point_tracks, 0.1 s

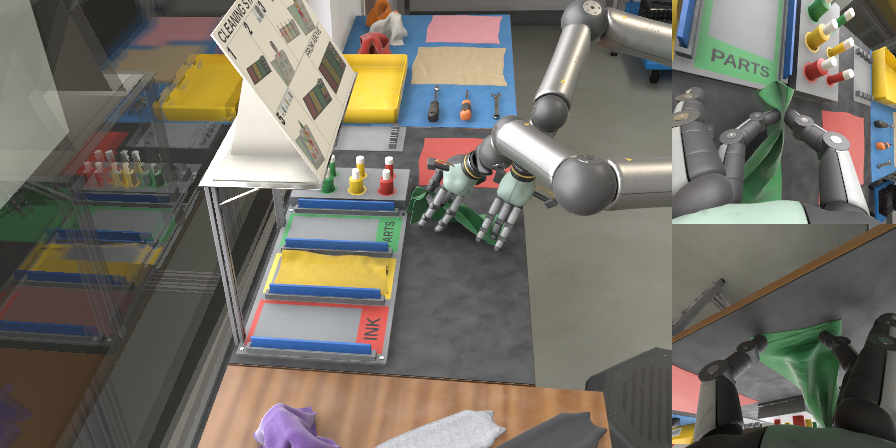R 395 -2 1815, -16 74 65, -51 50 -70, 60, tips 0 -29 144, 23 99 132, 0 49 147, -23 100 132. L 220 -74 1778, -49 32 81, 10 -90 42, 2, tips 0 9 144, 23 -89 139, 0 -11 146, -23 -89 139. Base. Camera 1097, -7 -81 -58
0: (518.0, 182.7, 1.737)
1: (508.1, 213.9, 1.843)
2: (496.1, 230.9, 1.787)
3: (0.000, -0.029, 0.144)
4: (0.023, 0.099, 0.132)
5: (0.000, 0.049, 0.147)
6: (-0.023, 0.100, 0.132)
10: (462.8, 171.3, 1.681)
11: (430.6, 186.6, 1.782)
12: (430.1, 195.0, 1.773)
13: (0.000, 0.009, 0.144)
14: (0.023, -0.089, 0.139)
15: (0.000, -0.011, 0.146)
16: (-0.023, -0.089, 0.139)
base: (0.000, 0.000, 0.000)

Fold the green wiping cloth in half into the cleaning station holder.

0: (518.0, 183.1, 1.738)
1: (508.2, 214.2, 1.844)
2: (495.8, 231.6, 1.786)
4: (0.023, 0.101, 0.131)
5: (0.000, 0.052, 0.147)
6: (-0.023, 0.101, 0.131)
10: (462.7, 171.3, 1.681)
11: (430.5, 187.0, 1.782)
12: (430.1, 194.6, 1.774)
13: (0.000, 0.007, 0.143)
15: (0.000, -0.008, 0.144)
